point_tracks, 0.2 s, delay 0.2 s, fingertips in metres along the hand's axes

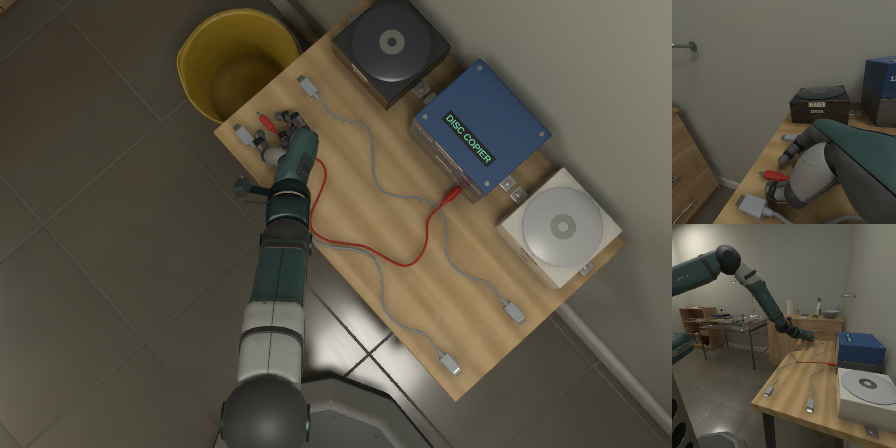R -105 -157 1373, -53 -49 69, 73 -68 7, 15, tips 15 26 124, 15 68 125, 7 43 74. Base. Camera 1373, 1 -10 -100
0: (307.8, 158.6, 1.290)
1: (262.6, 133.2, 1.372)
2: (278.5, 118.8, 1.375)
3 thumb: (0.015, 0.026, 0.124)
4 index: (0.015, 0.068, 0.125)
5 middle: (0.007, 0.043, 0.074)
base: (0.000, 0.000, 0.000)

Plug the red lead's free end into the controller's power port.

0: (307.2, 157.7, 1.300)
1: (262.4, 132.4, 1.382)
2: (278.1, 118.2, 1.385)
5 middle: (0.006, 0.044, 0.074)
